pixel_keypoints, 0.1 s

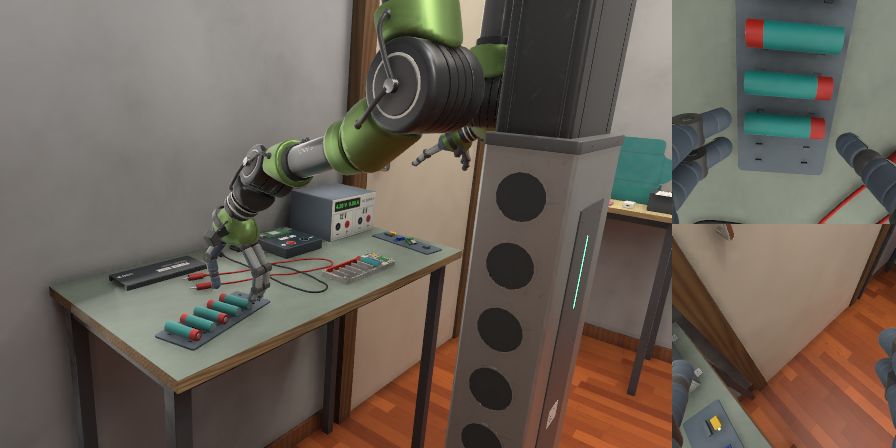R 303 -177 1400, -16 41 90, 98 0 17, 126, tips 0 -75 146, 12 74 147, -12 74 147. L -186 116 899, -5 96 26, -89 -17 42, 74, tips 0 46 146, 12 -45 146, -12 -45 147. Base. Camera 404, 5 -96 -27

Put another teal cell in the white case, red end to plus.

R619372500579406500627408500i500500500m500500500 L399513506379596506421614505t500500500i500500500m500500500 B500500500
